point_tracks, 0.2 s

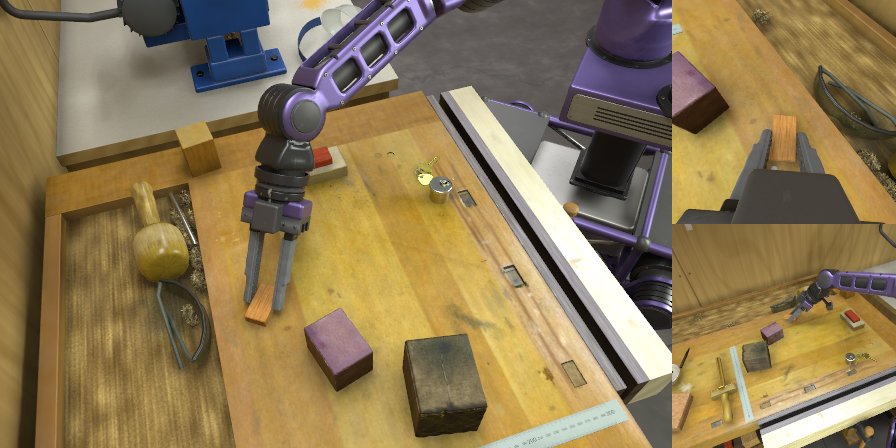R -95 97 743, -17 96 23, -94 -23 25, 29. Camera 649, -5 -63 -78
0: (276.4, 208.7, 0.715)
1: (280.3, 300.2, 0.737)
2: (246.9, 290.7, 0.749)

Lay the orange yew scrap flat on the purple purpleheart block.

0: (274.9, 194.3, 0.705)
1: (277.3, 286.3, 0.729)
2: (251.2, 280.2, 0.737)
